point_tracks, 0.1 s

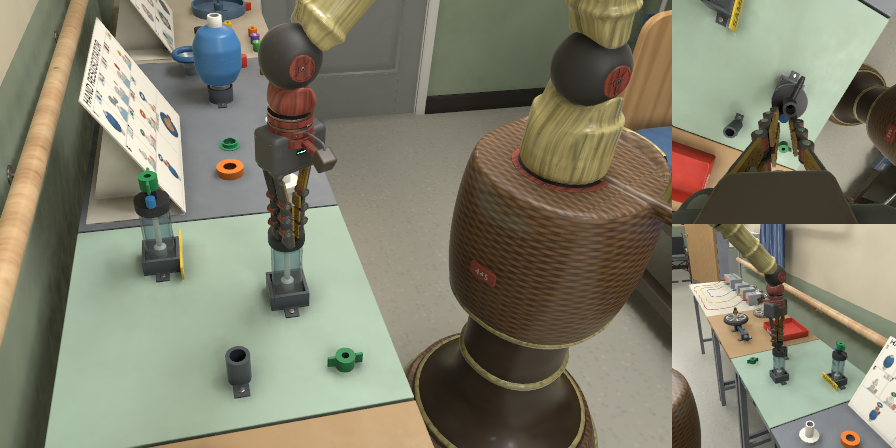R -71 6 954, -5 79 61, 77 -36 53, 14. Camera 759, 4 -79 -61
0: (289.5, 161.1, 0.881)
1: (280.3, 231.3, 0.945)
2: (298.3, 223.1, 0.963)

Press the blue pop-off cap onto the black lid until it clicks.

0: (289.3, 164.2, 0.884)
1: (283.9, 232.3, 0.952)
2: (294.5, 227.4, 0.963)
